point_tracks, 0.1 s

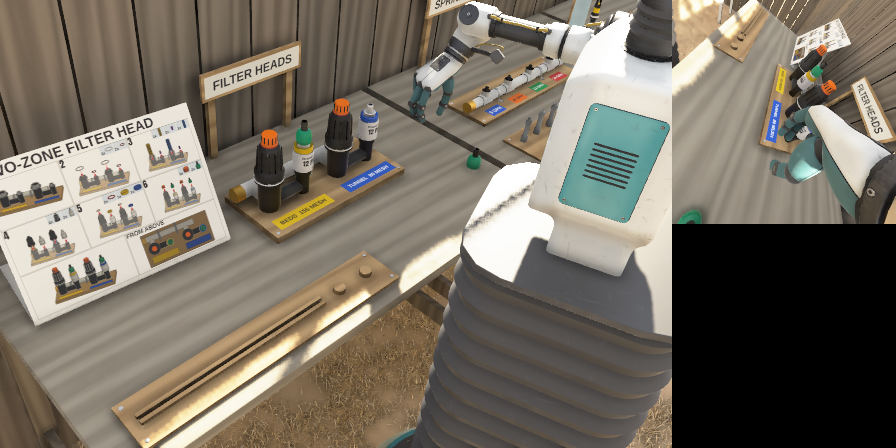R 223 -262 1600, -7 76 65, -86 28 -42, 40, tips 15 19 124, 23 74 125, 6 74 125, -10 40 66, -21 39 60. Base. Camera 987, 6 -76 -65
0: (437.8, 65.9, 1.523)
1: (439.4, 109.5, 1.613)
2: (418.9, 114.8, 1.588)
3: (0.015, 0.019, 0.124)
4: (0.023, 0.074, 0.125)
5: (0.006, 0.074, 0.125)
6: (-0.010, 0.040, 0.066)
7: (-0.021, 0.039, 0.060)
base: (0.000, 0.000, 0.000)

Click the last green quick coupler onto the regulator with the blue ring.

0: (454.6, 76.7, 1.552)
1: (455.4, 118.9, 1.642)
2: (435.6, 124.5, 1.617)
5: (0.006, 0.075, 0.126)
